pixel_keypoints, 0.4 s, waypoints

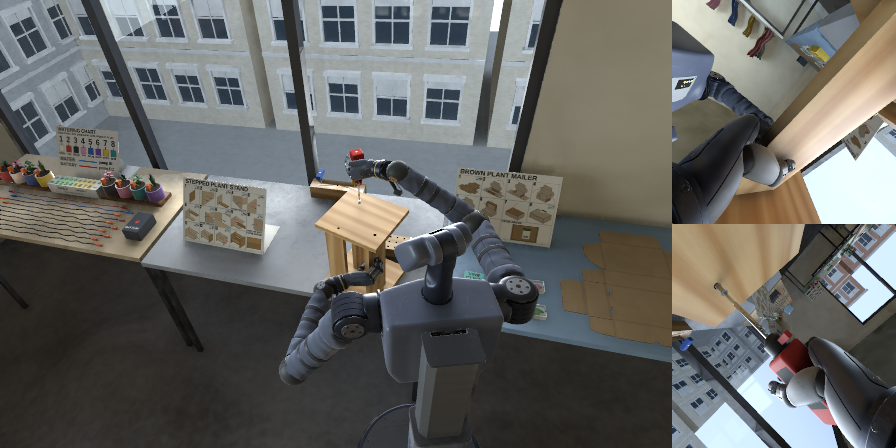R 64 -226 1624, -25 -57 78, -90 44 3, 0, tips 23 33 125, 21 47 113, 5 33 95, -8 32 94, -27 43 104. L 147 139 1651, 53 -75 40, -82 -35 45, 11, tips 16 -33 124, 21 -59 126, 3 -60 125, -13 -59 121, -27 -59 108. Base. Camera 2225, -8 -74 -67

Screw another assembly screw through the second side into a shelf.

R525432502519406503514410503t497520495i499486492m501493483r502493490l510492494 L522593500536553498540556501t508451467i498529486m501513494r501509496l501504499
